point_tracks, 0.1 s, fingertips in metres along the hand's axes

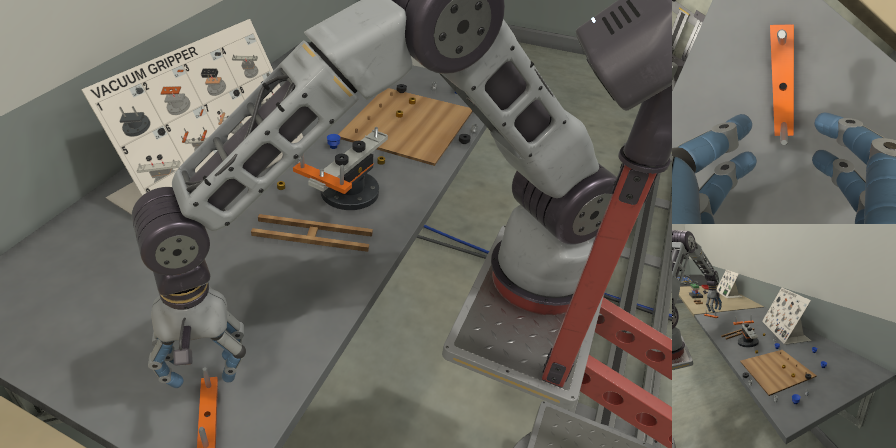R -187 198 816, -1 76 65, -99 8 -10, 52, tips 19 -34 147, 18 34 147, -18 33 147, -18 -34 147. Base. Camera 750, 0 -76 -65
0: (188.1, 307.3, 0.738)
1: (227.6, 361.5, 0.820)
2: (175.5, 366.9, 0.813)
3 thumb: (0.019, -0.034, 0.147)
4 index: (0.018, 0.034, 0.147)
5 middle: (-0.018, 0.033, 0.147)
6 ring: (-0.018, -0.034, 0.147)
base: (0.000, 0.000, 0.000)

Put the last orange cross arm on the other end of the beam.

0: (189.5, 311.3, 0.745)
1: (227.0, 365.0, 0.826)
2: (178.2, 369.9, 0.819)
3 thumb: (0.019, -0.030, 0.147)
4 index: (0.018, 0.031, 0.147)
5 middle: (-0.018, 0.029, 0.147)
6 ring: (-0.018, -0.030, 0.147)
